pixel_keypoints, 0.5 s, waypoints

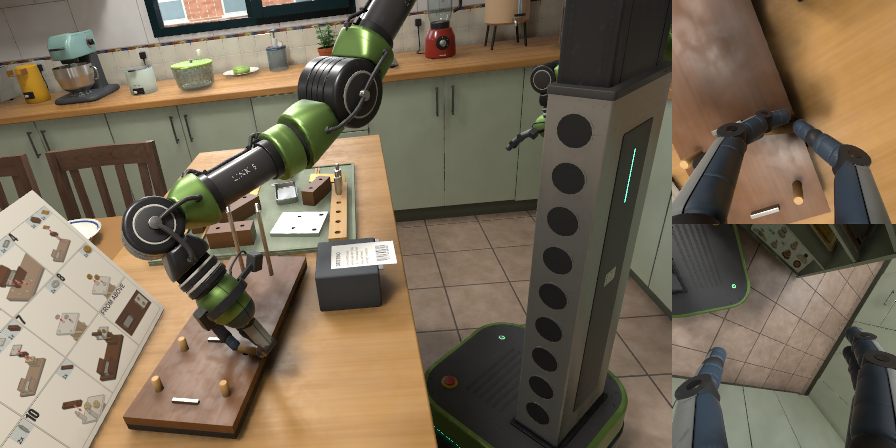R 553 -179 1323, -14 66 74, -58 -66 48, 126, tips 0 -75 146, 12 74 147, -12 74 147. L -126 182 707, 22 70 68, 80 27 -53, 17, tips 0 18 144, 12 -2 144, -12 -29 146. Base. Camera 1386, -11 -87 -47

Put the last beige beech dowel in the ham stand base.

R714352500715427500674381500i500500500m500500500 L381597489418674494408665483t500494498i500501500m500507500 B500500500
